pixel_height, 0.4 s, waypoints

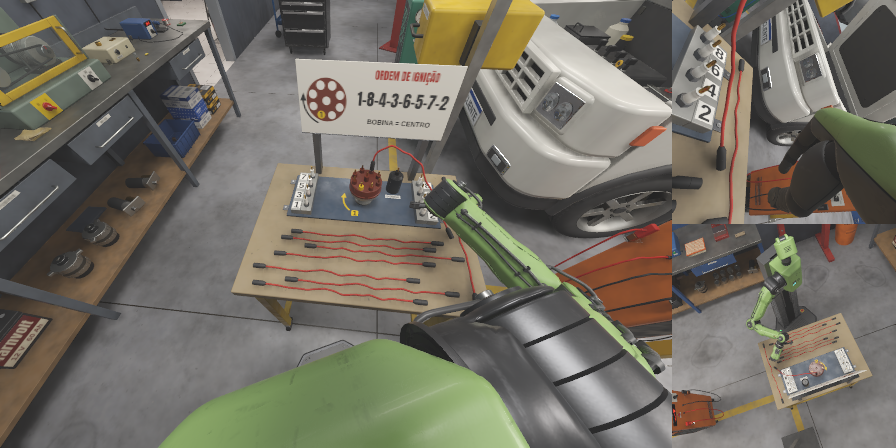R 375 543 370, 44 87 -22, 59 -10 80, 10, tips 15 29 124, 15 64 125, 7 44 74, -10 41 66. Base. Head -18 56. Camera 698, 0 83 56, 100 0 0

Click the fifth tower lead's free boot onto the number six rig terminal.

R462222104506552515499i500500500m500500500r500500501 B500500500
